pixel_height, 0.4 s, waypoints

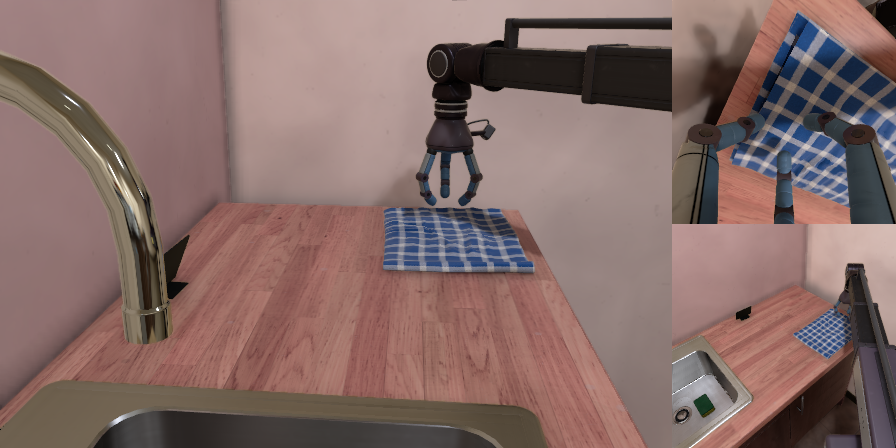R 209 322 1192, 0 100 0, -7 0 -100, 49, tips 0 -33 146, 28 16 146, -28 16 146. Camera 369, 0 30 95, 100 1 0

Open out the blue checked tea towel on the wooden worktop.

R445210017500500500501t500500501i499500500m500500500
